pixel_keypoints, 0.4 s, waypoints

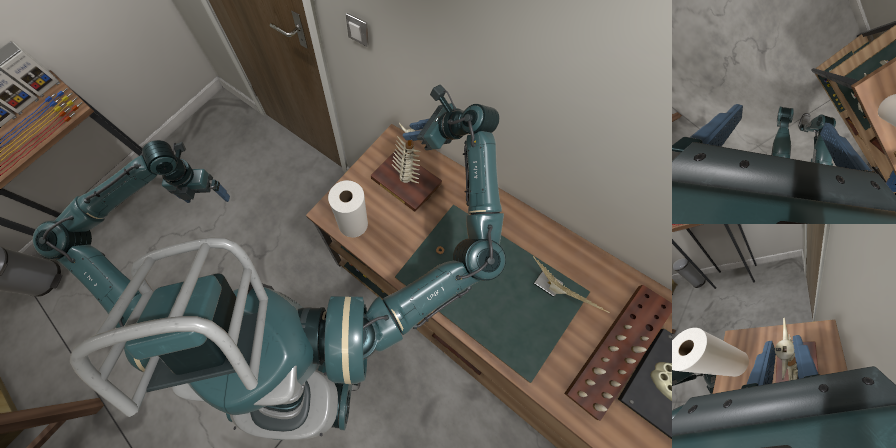R 206 -252 882, -52 -13 85, 56 -80 22, 26. L -374 -76 934, 14 36 92, 99 -2 -15, 110. Base. Camera 1032, -14 -36 -92

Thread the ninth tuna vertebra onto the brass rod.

R607361525570376523577361521 L347428500 B500500500
